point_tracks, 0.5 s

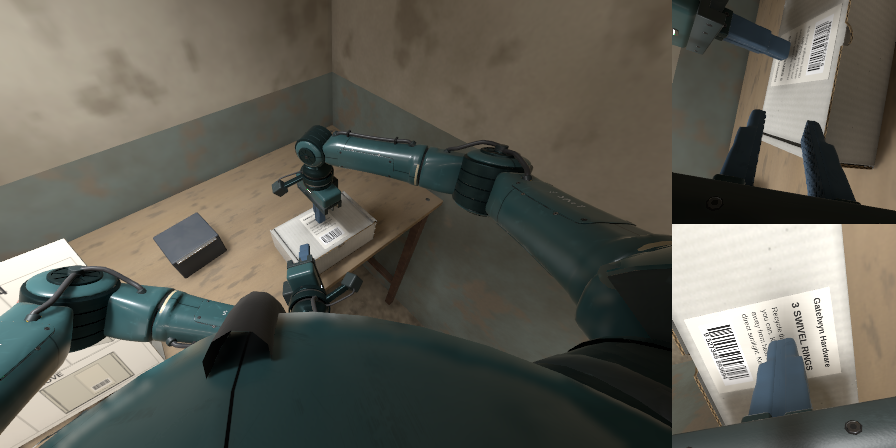R -39 -17 674, 0 62 78, -60 -62 50, 0. L -60 70 576, -11 -49 86, 25 83 50, 30. Base. Camera 614, 0 -63 -78
0: (316.8, 180.3, 0.580)
1: (321.6, 218.7, 0.669)
2: (317.0, 213.8, 0.679)
10: (308.2, 296.6, 0.472)
11: (310.2, 264.5, 0.588)
12: (303.2, 246.5, 0.563)
base: (0.000, 0.000, 0.000)

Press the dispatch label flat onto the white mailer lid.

0: (320.7, 186.6, 0.581)
1: (324.9, 224.2, 0.669)
2: (320.2, 219.2, 0.679)
10: (233.2, 307.0, 0.423)
11: (270.5, 275.7, 0.540)
12: (257.2, 250.7, 0.518)
